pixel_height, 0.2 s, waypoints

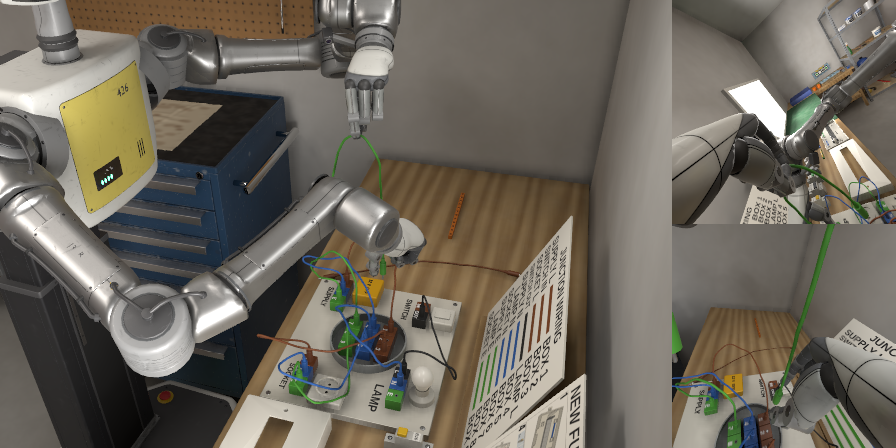R 68 743 974, -20 93 29, 80 -1 60, 20, tips 14 25 134, 16 76 136, 7 47 80, -11 43 71. L 22 493 987, -5 94 -34, 13 34 93, 0, tips 19 -46 123, 20 -58 124, 7 -49 67, -11 -47 60. Base. Camera 966, -2 56 83, 100 3 0

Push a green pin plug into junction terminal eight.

R384262223500500500497t501503500i500497500m500500500r500500500 L357135474500500500501t502484493i502514492m500500500r500500500
